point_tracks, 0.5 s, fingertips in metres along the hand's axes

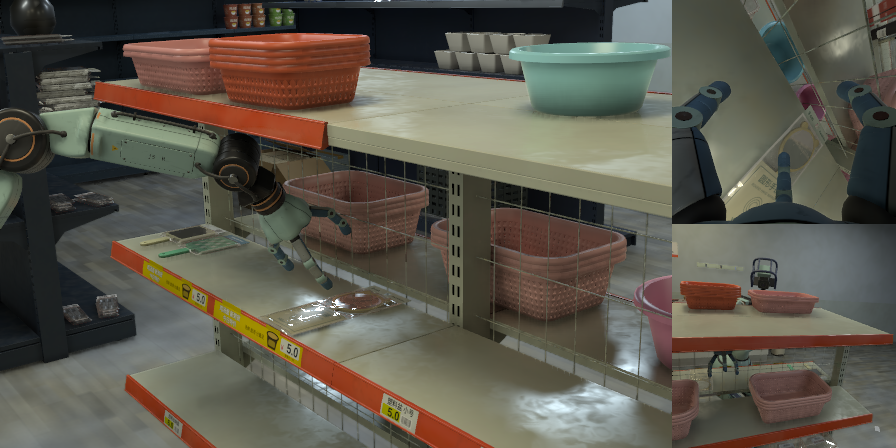R -30 62 1601, 53 65 54, 80 -18 -57, 128, tips 0 -72 146, 62 36 147, -62 36 147. Camera 534, -4 -97 -26
0: (280.8, 213.6, 1.536)
1: (286.7, 263.7, 1.643)
2: (351.7, 250.5, 1.559)
3 thumb: (0.000, -0.072, 0.146)
4 index: (0.062, 0.036, 0.147)
5 middle: (-0.062, 0.036, 0.147)

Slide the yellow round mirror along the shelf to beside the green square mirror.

0: (320.1, 222.8, 1.473)
1: (324.4, 274.6, 1.580)
2: (393.9, 260.4, 1.496)
4 index: (0.062, 0.035, 0.147)
